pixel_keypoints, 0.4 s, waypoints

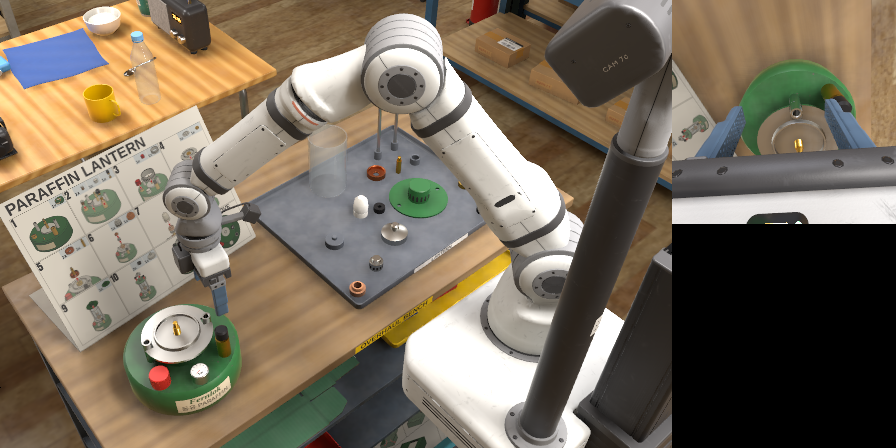R -212 111 1204, 1 72 69, 50 60 -63, 81. Base. Camera 1074, 0 -72 -69

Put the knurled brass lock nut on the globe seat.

R429479561422530553446576561 B500500500
